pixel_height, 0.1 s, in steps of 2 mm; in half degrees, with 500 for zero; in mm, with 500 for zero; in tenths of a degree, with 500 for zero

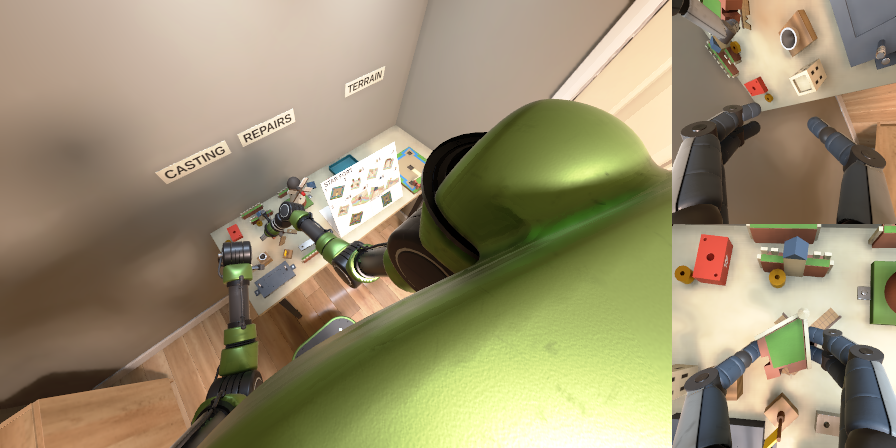R -290 906 473, -35 88 33, 68 -1 73, 45, tips 0 -31 145, 12 31 147, -12 31 146. L -368 818 288, -36 79 49, -5 51 -86, 52, tips 0 35 146, 12 -33 147, -12 -34 147. Base. Camera 1809, 0 87 49, 100 0 0

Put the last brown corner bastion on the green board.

R271230451500500500485t500512497i500487497m500489498 L240261483480537517501t500500500i500500500m500500500 B500500500
